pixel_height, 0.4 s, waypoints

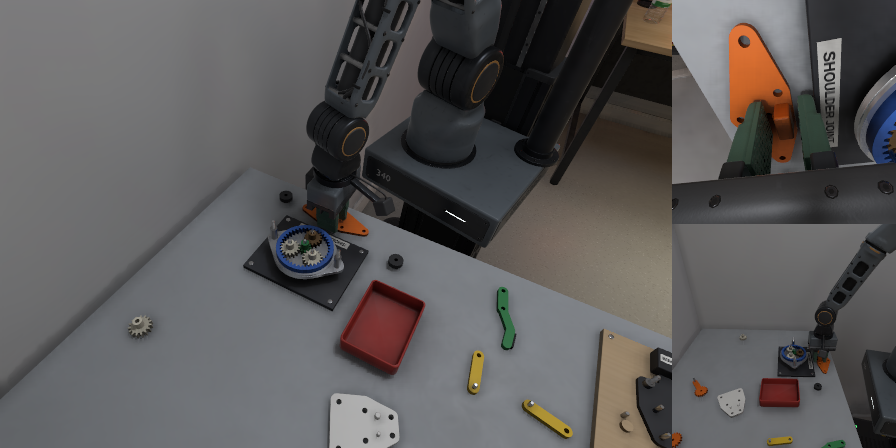R 20 544 514, 0 100 0, -47 0 -88, 25. Base. Camera 566, 4 74 67, 100 -5 0

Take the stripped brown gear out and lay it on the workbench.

R331205052497514501500 B500500500
